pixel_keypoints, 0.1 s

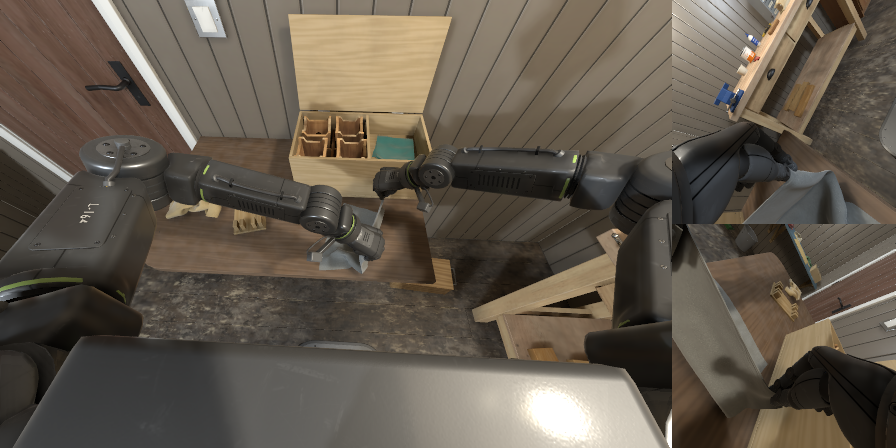R 134 -85 645, 9 24 97, -97 -21 14, 0, tips 14 35 106, 22 40 105, 6 40 106, -8 36 47, -18 35 43. L 73 76 543, 7 35 93, -95 -28 17, 0, tips 10 -37 105, 19 -41 105, 4 -43 107, -9 -36 47, -18 -35 43. Base. Head 3 57. Camera 615, 0 -54 -84

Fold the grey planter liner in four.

R536427519540454514533453515t501522490i494492497m497490494r500500499l501499501 L516521526515542518523545516t505479492i498511495m500512493r500500500l501501501 B500500500
